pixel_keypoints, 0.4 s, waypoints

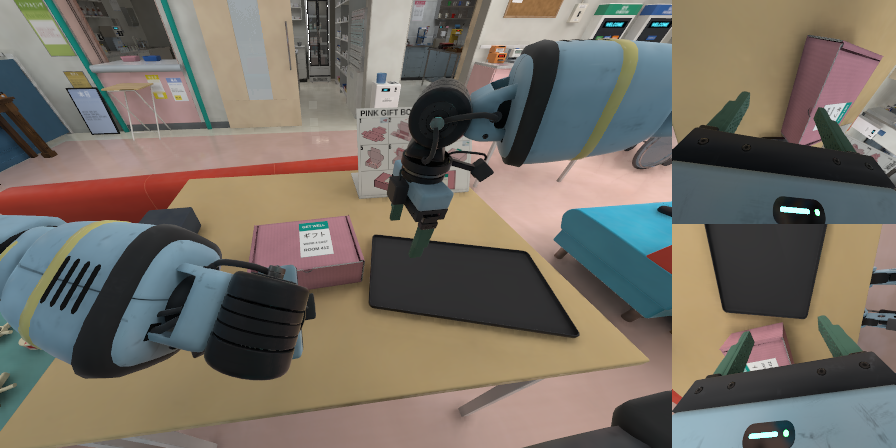R 131 14 425, -1 75 66, 16 66 -74, 90. L -80 143 392, -8 29 95, -13 -95 28, 90. Base. Head -9 41. Camera 1250, 0 -75 -66

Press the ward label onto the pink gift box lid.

R591424492562483494586542492 L442628500451573500456672500 B500500500
